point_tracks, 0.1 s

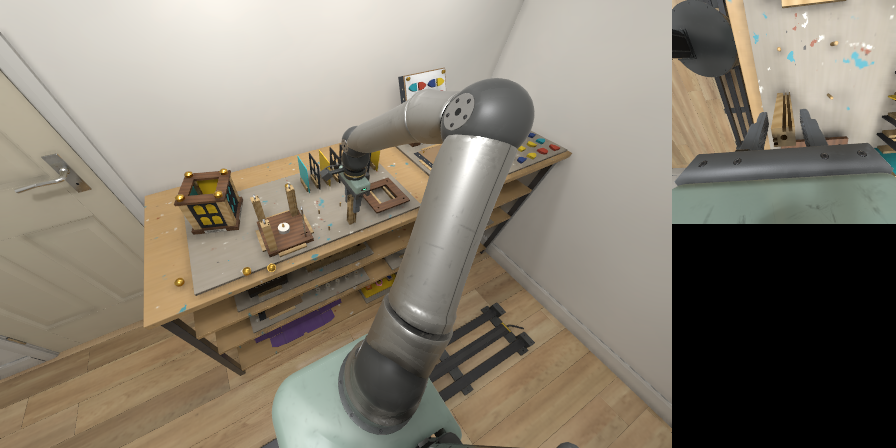R 53 -66 810, 0 65 76, -44 -68 59, 42. Base. Camera 675, 0 -65 -76
0: (353.4, 173.1, 0.719)
1: (356.1, 209.1, 0.792)
2: (346.9, 196.8, 0.828)
base: (0.000, 0.000, 0.000)

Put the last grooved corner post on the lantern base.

0: (353.3, 174.4, 0.722)
1: (356.0, 210.0, 0.795)
2: (346.8, 197.7, 0.831)
